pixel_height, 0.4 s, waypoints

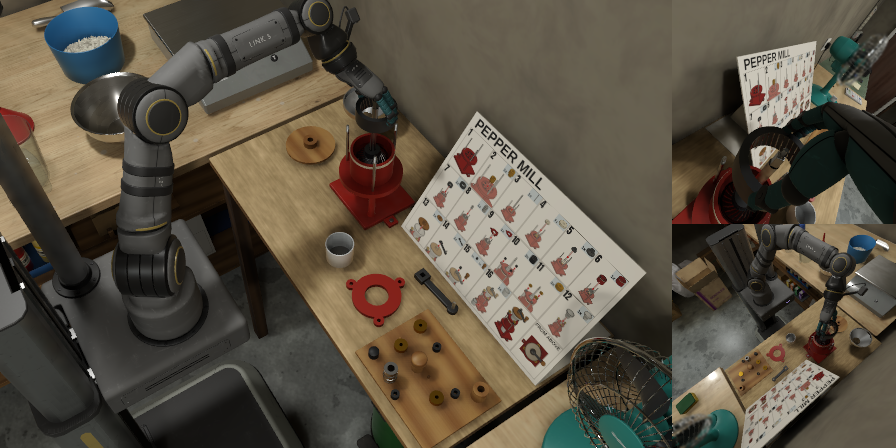R 75 907 921, 21 96 19, 67 0 -74, 70, tips 12 -1 104, 17 81 105, 3 82 105. Base. Camera 1183, 0 81 58, 100 0 0

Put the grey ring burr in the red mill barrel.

R373134197500500499485t502528499i499481501m500490500 B500500500
